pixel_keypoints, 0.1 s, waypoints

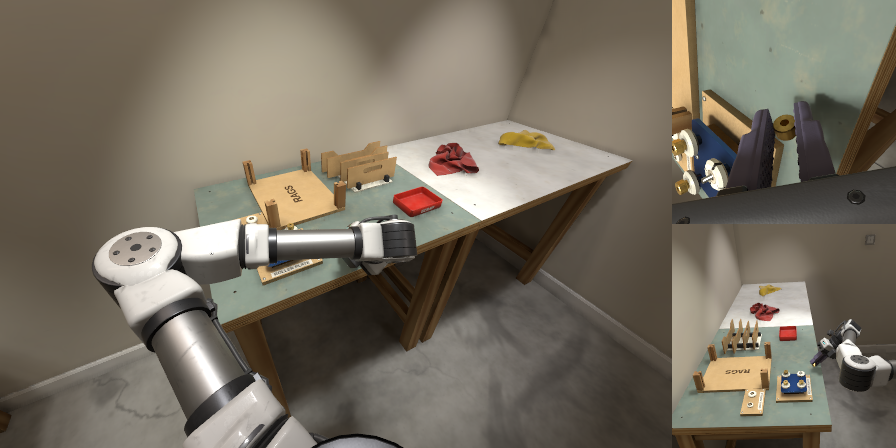R 25 70 657, -34 18 92, 64 76 9, 17. Base. Camera 509, 0 -78 -63

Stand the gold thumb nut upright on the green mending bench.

R531544500506536500512543504 B500500500
